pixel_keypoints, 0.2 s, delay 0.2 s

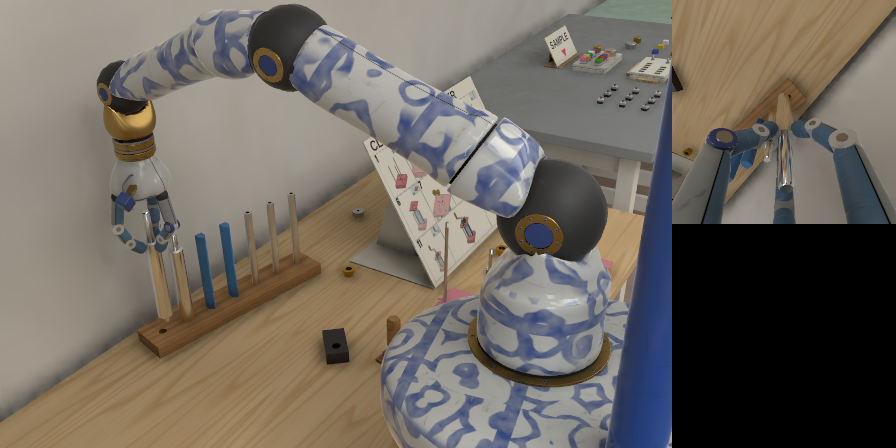R -290 27 1176, 4 88 48, -87 -21 45, 18, tips 0 -16 146, 15 9 146, -15 9 146. Base. Camera 785, -5 -87 -48

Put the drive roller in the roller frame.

R344427442361538447349533442t500520489i474486483m526484482 B500500500
